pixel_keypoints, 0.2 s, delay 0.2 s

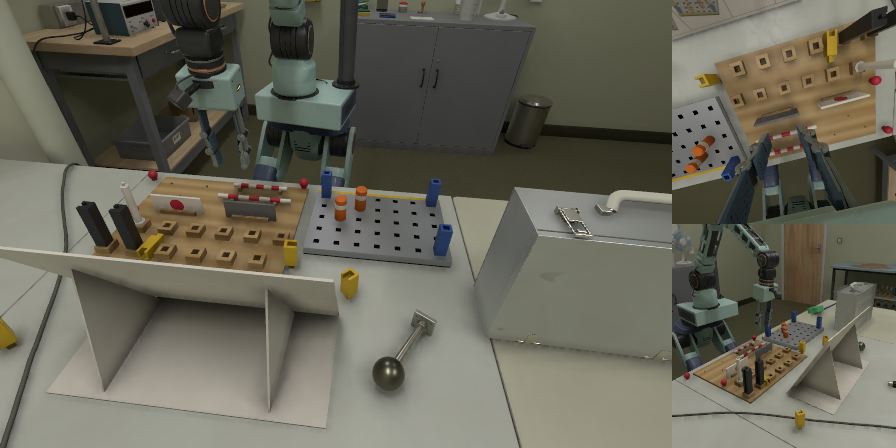R -221 -141 722, -2 68 73, -99 -9 7, 46. Base. Camera 533, 3 -78 -63

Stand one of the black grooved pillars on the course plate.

R326325452360414447329411448
